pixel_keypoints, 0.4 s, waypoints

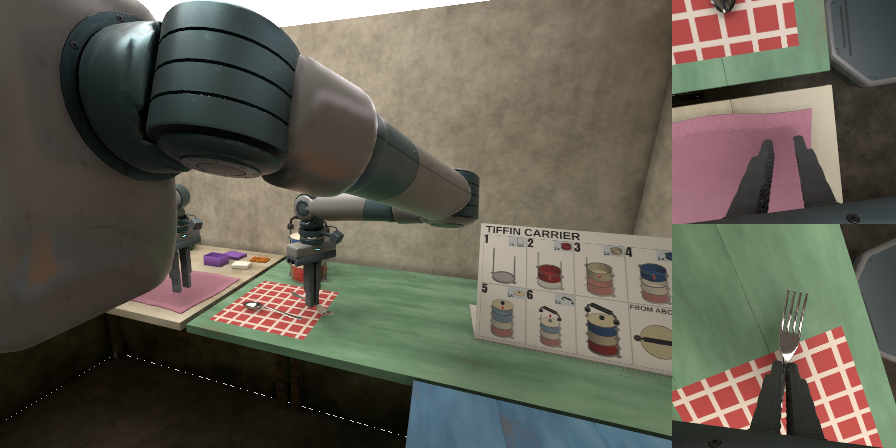R -64 208 823, -1 98 21, -75 13 -65, 6. L -449 179 888, -2 98 22, -31 20 -93, 25. Base. Camera 437, 2 -98 -22

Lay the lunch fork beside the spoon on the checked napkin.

R448542546450600544447604546 L342531500340595500352586500 B500500500
